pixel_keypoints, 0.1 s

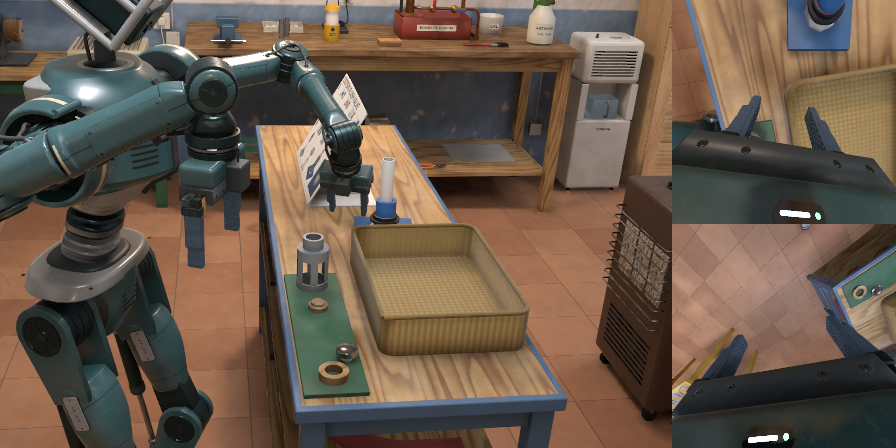R -161 20 1109, -4 91 41, 26 -39 88, 110. L 28 -37 1893, 5 70 72, 97 15 -21, 62. Base. Camera 899, 4 -91 -41

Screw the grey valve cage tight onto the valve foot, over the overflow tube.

R377394500 L497416485517487477482478480 B500500500
